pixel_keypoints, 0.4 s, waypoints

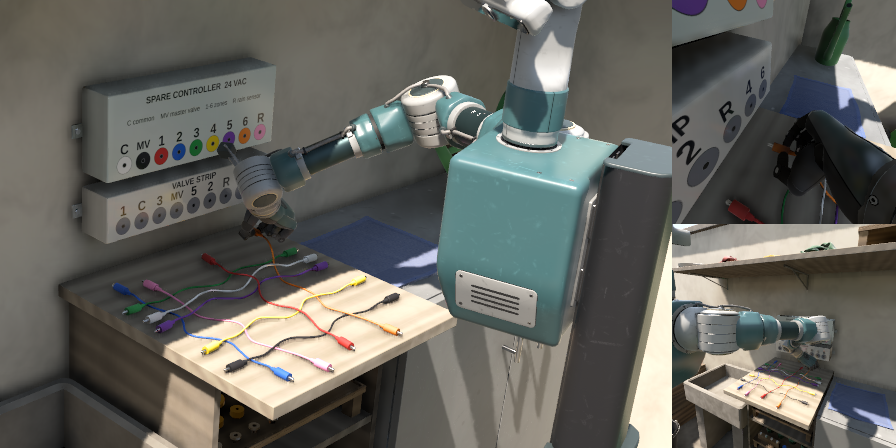R -153 24 2066, -42 66 62, 67 -23 70, 1, tips 18 36 106, 19 59 107, 6 45 62, -10 43 56, -22 42 51. Base. Camera 864, 9 -92 -38

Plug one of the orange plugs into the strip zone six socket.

R463397511434465511438462509t500507496i501493496m500500500r500500499l501499501 B500501500
